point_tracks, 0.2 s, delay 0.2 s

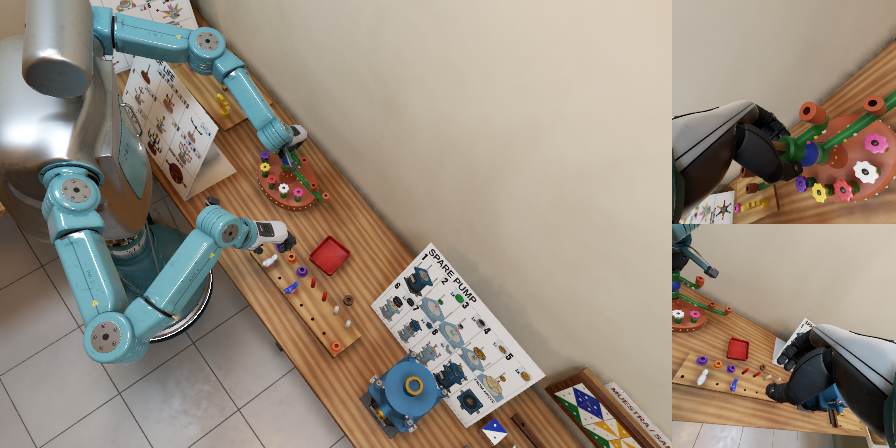R -152 54 1265, -10 45 89, 95 -23 22, 34, tips 15 22 124, 21 71 125, 4 71 126. L -138 -217 1603, -31 33 89, -63 63 -45, 37, tips 15 -20 124, 21 -74 125, 4 -71 125. Base. Camera 1532, 10 -45 -89
0: (269.0, 223.3, 1.158)
1: (258.0, 249.2, 1.259)
2: (280.7, 243.5, 1.271)
3: (0.015, 0.022, 0.124)
4: (0.021, 0.071, 0.125)
5: (0.004, 0.071, 0.126)
10: (298.0, 129.4, 1.496)
11: (281.2, 154.6, 1.590)
12: (294.3, 143.5, 1.616)
13: (0.015, -0.020, 0.124)
14: (0.021, -0.074, 0.125)
15: (0.004, -0.071, 0.125)
base: (0.000, 0.000, 0.000)

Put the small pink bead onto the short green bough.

0: (269.0, 223.3, 1.158)
1: (257.9, 249.2, 1.259)
2: (280.8, 243.5, 1.271)
4: (0.021, 0.070, 0.125)
10: (298.0, 129.3, 1.496)
11: (280.0, 155.6, 1.588)
12: (295.7, 142.3, 1.619)
13: (0.015, -0.015, 0.124)
14: (0.021, -0.079, 0.125)
15: (0.004, -0.078, 0.125)
